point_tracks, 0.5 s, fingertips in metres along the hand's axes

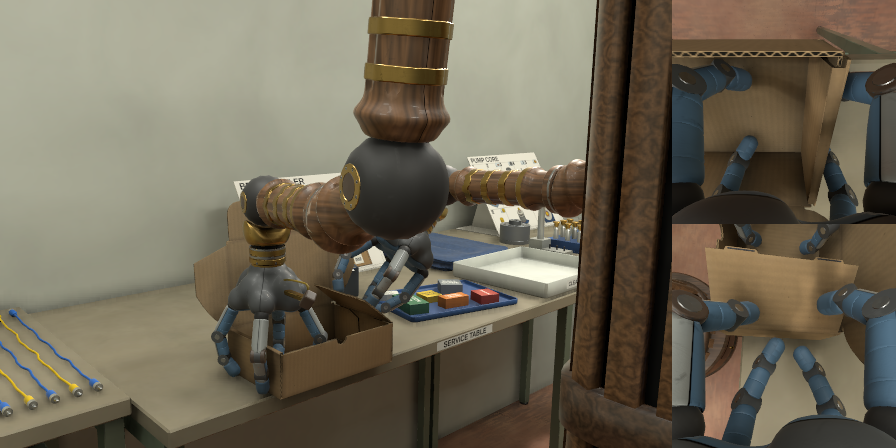R 60 151 1213, -54 81 -23, -11 21 97, 59, tips 0 -49 176, 60 0 179, 0 30 179, -12 0 179. L -110 240 1079, 0 98 18, -9 18 -98, 104, tips 0 61 179, 60 1 178, 1 -62 179, -61 0 179. Base. Camera 442, 0 -99 -17
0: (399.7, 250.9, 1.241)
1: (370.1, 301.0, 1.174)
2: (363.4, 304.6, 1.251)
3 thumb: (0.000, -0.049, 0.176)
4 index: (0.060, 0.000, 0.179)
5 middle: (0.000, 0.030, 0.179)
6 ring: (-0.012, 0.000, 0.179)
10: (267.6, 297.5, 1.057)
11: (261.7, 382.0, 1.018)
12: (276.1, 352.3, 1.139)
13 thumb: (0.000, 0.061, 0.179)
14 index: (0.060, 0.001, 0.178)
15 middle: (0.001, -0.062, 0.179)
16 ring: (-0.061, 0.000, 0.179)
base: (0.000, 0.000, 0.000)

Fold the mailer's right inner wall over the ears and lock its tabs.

0: (395.4, 251.9, 1.218)
1: (361.5, 306.6, 1.178)
2: (364.0, 306.1, 1.248)
3 thumb: (0.000, -0.040, 0.182)
6 ring: (-0.013, 0.000, 0.179)
10: (270.1, 306.0, 1.060)
11: (262.7, 388.3, 1.024)
12: (274.8, 363.8, 1.131)
13 thumb: (0.000, 0.058, 0.179)
14 index: (0.070, -0.004, 0.181)
15 middle: (-0.003, -0.057, 0.180)
16 ring: (-0.058, -0.003, 0.178)
